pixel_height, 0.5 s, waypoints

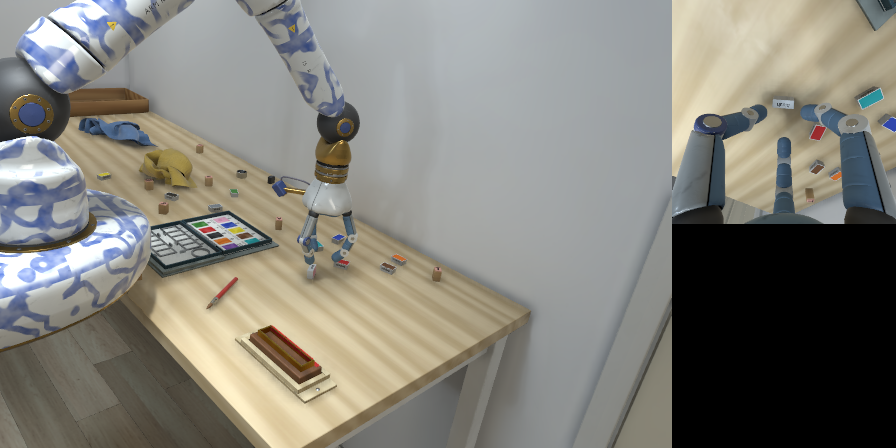R 28 464 928, -1 100 -1, 58 1 81, 44, tips 0 -30 146, 26 15 147, -26 15 146. Base. Camera 517, 5 40 92, 99 -12 0

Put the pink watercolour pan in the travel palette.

R318264027500509500501t500501500i499500500m500500500 B500500500
